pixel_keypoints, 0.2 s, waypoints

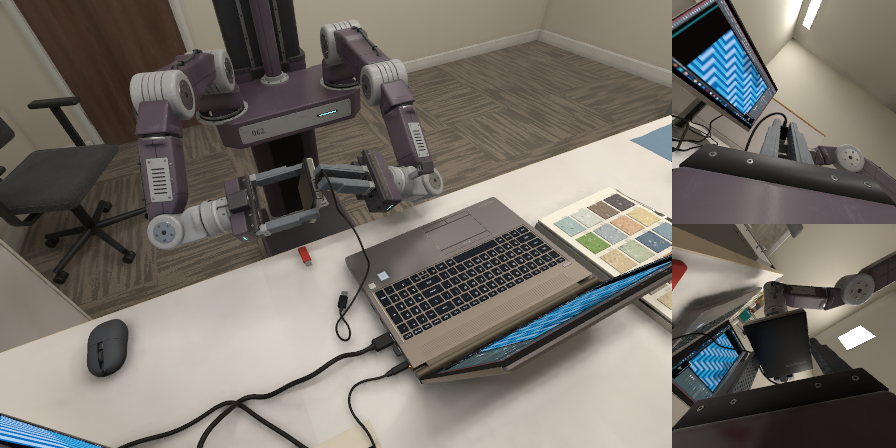R -55 -61 639, 96 -28 -1, -26 -90 34, 84. L -19 -79 577, -78 2 -62, -31 -88 36, 14. Camera 555, -8 -70 -71

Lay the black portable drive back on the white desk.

R408477498475483499463417495 L540433492485425498488440508
